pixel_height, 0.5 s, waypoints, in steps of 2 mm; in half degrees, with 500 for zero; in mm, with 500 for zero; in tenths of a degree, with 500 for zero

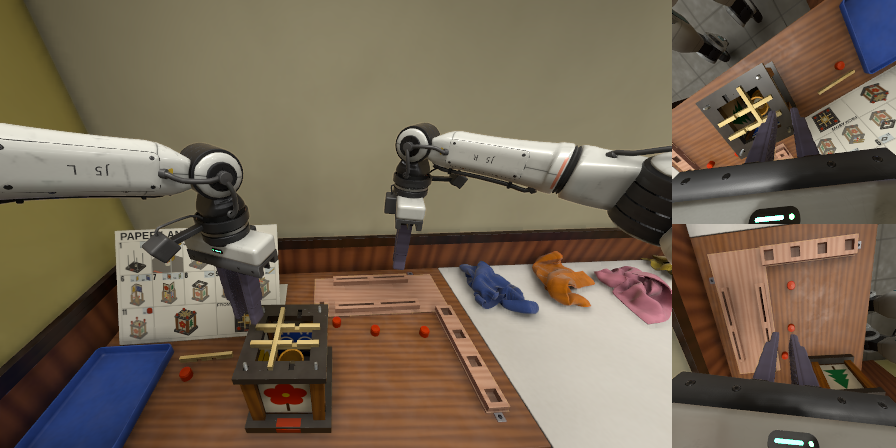R 143 348 438, 0 100 0, -20 0 -98, 18. L -157 353 297, 0 100 0, -94 0 34, 24. Base. Camera 1374, 0 50 87, 100 0 0

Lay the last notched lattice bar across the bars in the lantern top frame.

R398259513 L213323477500575500500 B500500500
